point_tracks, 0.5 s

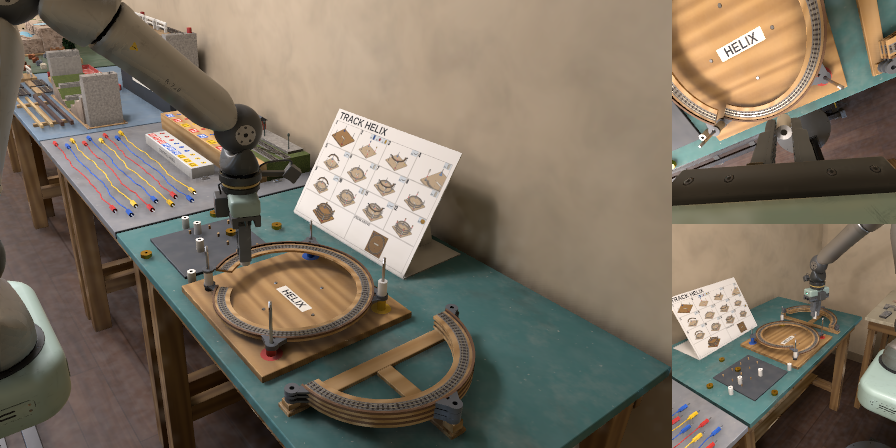R -161 48 1038, -3 89 45, 28 44 -85, 16. Base. Camera 691, 3 -89 -45
0: (240.0, 187.5, 0.984)
1: (241.7, 245.5, 1.054)
2: (244.7, 255.5, 1.023)
base: (0.000, 0.000, 0.000)

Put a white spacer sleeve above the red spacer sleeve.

0: (265.7, 209.1, 0.923)
1: (266.7, 271.8, 0.986)
2: (268.9, 278.0, 0.968)
